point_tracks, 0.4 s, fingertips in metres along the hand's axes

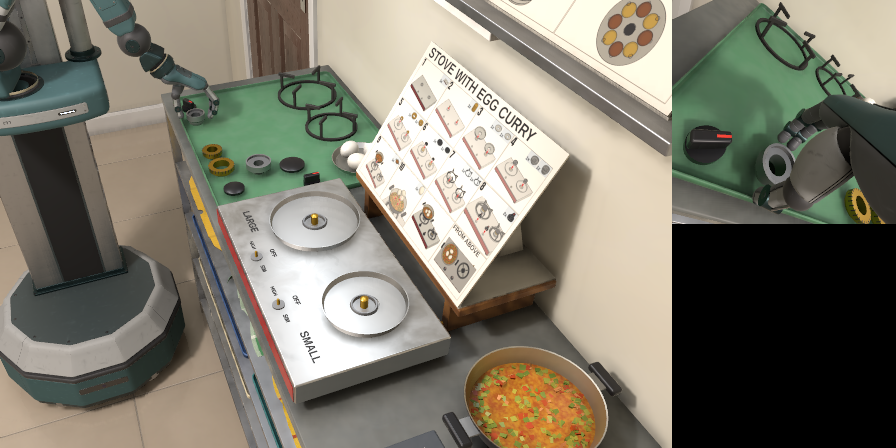R -357 -284 1699, 0 77 63, 99 -8 10, 58, tips 15 10 125, 21 83 125, 4 83 125. Base. Camera 887, 0 -77 -63
0: (188.3, 67.9, 1.623)
1: (179.1, 112.3, 1.695)
2: (210.1, 110.4, 1.703)
3 thumb: (0.015, 0.010, 0.125)
4 index: (0.021, 0.083, 0.125)
5 middle: (0.004, 0.083, 0.125)
base: (0.000, 0.000, 0.000)

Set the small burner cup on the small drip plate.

0: (188.2, 67.9, 1.623)
1: (181.4, 112.1, 1.696)
2: (207.7, 110.6, 1.702)
3 thumb: (0.015, 0.016, 0.125)
4 index: (0.021, 0.077, 0.125)
5 middle: (0.004, 0.077, 0.125)
